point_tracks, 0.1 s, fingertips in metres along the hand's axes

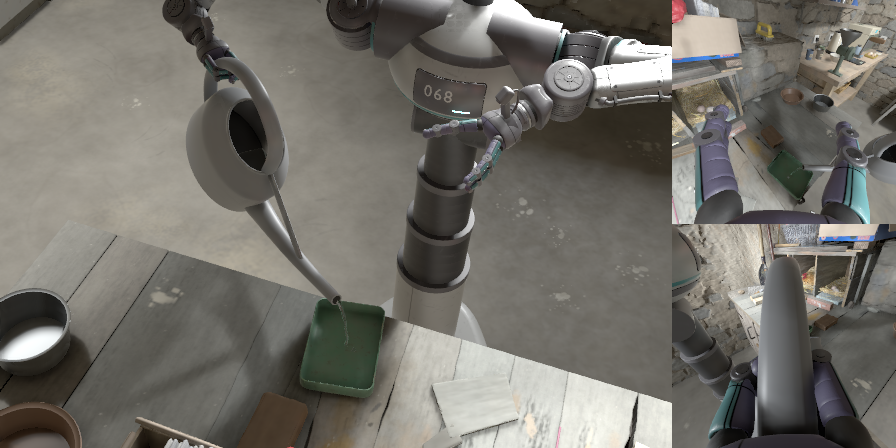R -171 -242 1354, 55 75 -38, -82 41 -39, 0, tips 0 3 90, 8 -12 67, -8 -15 65. L 144 -84 1012, -86 50 -8, -45 -68 59, 83, tips 0 50 96, 8 -49 97, -8 -49 97. Camera 1889, 2 -68 -73
0: (198.5, 32.3, 1.399)
1: (238.3, 77.2, 1.358)
2: (227.9, 81.2, 1.350)
3 thumb: (0.000, 0.003, 0.090)
4 index: (0.008, -0.012, 0.067)
5 middle: (-0.008, -0.015, 0.065)
10: (530.0, 109.6, 1.022)
11: (428.3, 131.0, 1.042)
12: (471.8, 182.6, 0.982)
13 thumb: (0.000, 0.050, 0.096)
14 index: (0.008, -0.049, 0.097)
15 middle: (-0.008, -0.049, 0.097)

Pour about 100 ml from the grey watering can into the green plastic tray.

0: (199.9, 33.1, 1.394)
1: (239.8, 79.0, 1.355)
2: (229.4, 83.1, 1.347)
3 thumb: (0.000, 0.006, 0.089)
4 index: (0.008, -0.014, 0.060)
5 middle: (-0.008, -0.018, 0.062)
10: (530.5, 109.6, 1.022)
11: (428.8, 130.9, 1.042)
12: (472.3, 182.6, 0.982)
